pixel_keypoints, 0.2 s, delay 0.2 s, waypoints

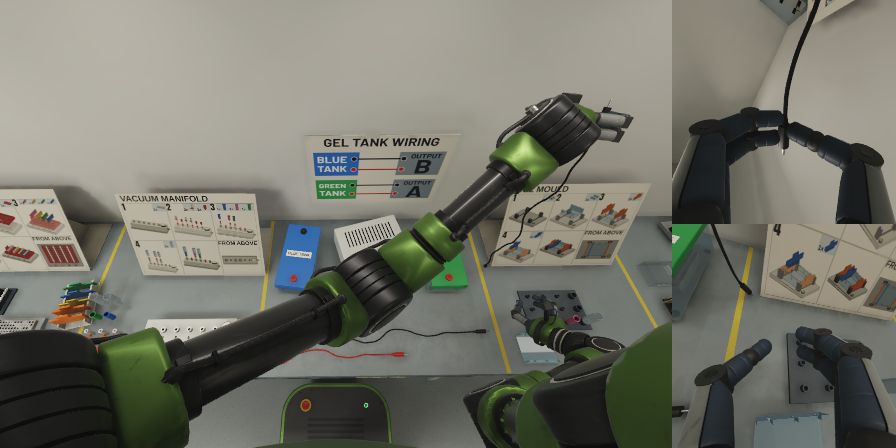R 569 234 898, 18 -37 91, 94 -22 -27, 26, tips 0 -22 145, 12 21 147, -12 21 147. L 486 -187 552, 93 -11 35, -35 -52 78, 4, tips 0 11 128, 12 -9 130, -12 -10 131. Base. Head 0 57. Camera 1828, 0 -54 -84

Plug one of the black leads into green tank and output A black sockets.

R677634568658593553670589553t500500500i500500499m500500499 L702322542741324535750327543t500491494i500508495m500509495 B500500500 E500500
